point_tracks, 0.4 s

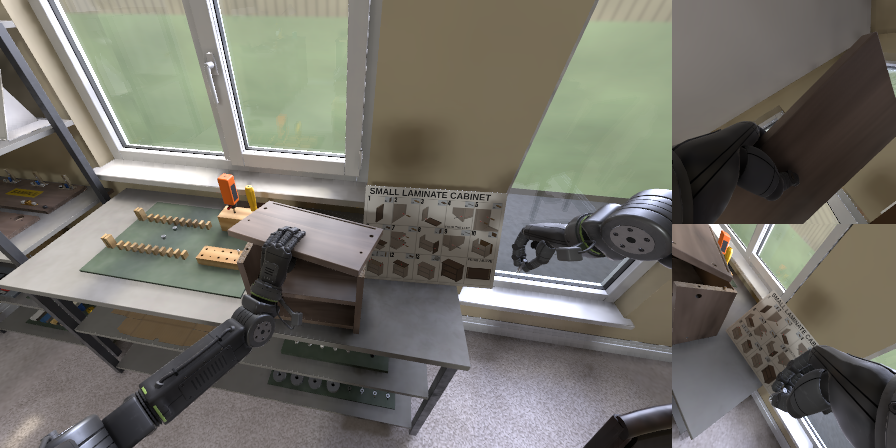R 353 75 534, 0 77 64, -18 -63 75, 1, tips 12 33 104, 20 46 104, 5 47 104, -8 34 52, -18 33 47. L -79 31 629, 42 -57 70, -3 77 64, 9, tips 14 -29 104, 18 -50 106, 6 -50 105, -11 -52 103, -24 -50 93. Base. Head 10 40. Camera 1481, 0 -77 -64
0: (555.3, 212.6, 0.456)
1: (527.1, 267.2, 0.526)
2: (519.7, 259.1, 0.541)
3: (0.012, 0.033, 0.104)
4: (0.020, 0.046, 0.104)
5: (0.005, 0.047, 0.104)
6: (-0.008, 0.034, 0.052)
7: (-0.018, 0.033, 0.047)
10: (267.2, 275.3, 0.545)
11: (299.4, 242.0, 0.639)
12: (298.7, 232.3, 0.620)
13: (0.014, -0.029, 0.104)
14: (0.018, -0.050, 0.106)
15: (0.006, -0.050, 0.105)
16: (-0.011, -0.052, 0.103)
17: (-0.024, -0.050, 0.093)
base: (0.000, 0.000, 0.000)
head: (0.174, 0.696)

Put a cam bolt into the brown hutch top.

0: (555.6, 212.7, 0.456)
1: (527.3, 267.2, 0.526)
2: (520.1, 259.3, 0.541)
3: (0.012, 0.034, 0.104)
5: (0.005, 0.046, 0.104)
6: (-0.008, 0.034, 0.053)
7: (-0.018, 0.033, 0.048)
10: (284.8, 284.8, 0.565)
11: (301.6, 241.7, 0.652)
12: (300.8, 236.1, 0.637)
13: (0.022, -0.074, 0.068)
14: (0.016, -0.020, 0.088)
15: (0.005, -0.035, 0.097)
17: (-0.024, -0.049, 0.092)
